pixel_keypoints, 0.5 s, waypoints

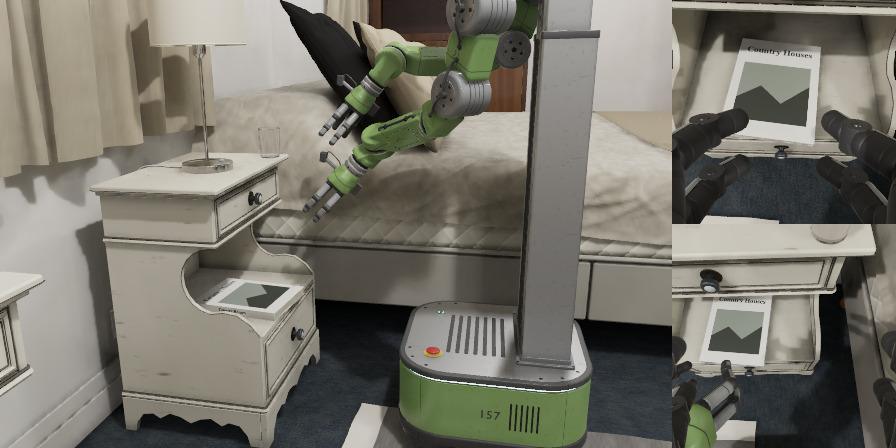R -4 -251 1713, -61 71 35, 24 -26 94, 126, tips 18 -74 147, 18 74 147, -18 74 147, -18 -74 147. L -54 -38 1645, -65 68 35, 23 -26 94, 48, tips 18 33 147, 18 -32 147, -18 -32 147, -18 32 147. Camera 968, -2 -96 -26

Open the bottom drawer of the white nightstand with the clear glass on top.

R524384521t500500500i500500500m500500500r500500500 L509502522483542518477552524t500500500i500500500m500500500r500500500
